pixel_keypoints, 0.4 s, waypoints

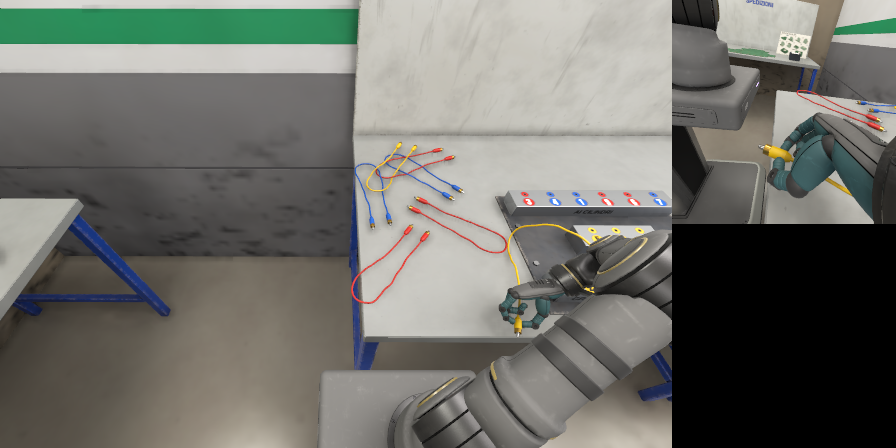R 365 207 624, -22 94 27, -93 -29 24, 3, tips 15 26 90, 15 48 91, 5 37 56. Base. Head 0 50. Camera 651, 0 -64 -77

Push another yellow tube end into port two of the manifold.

R702568489683649490673645488t500504498i501494497m500501497 B500500500
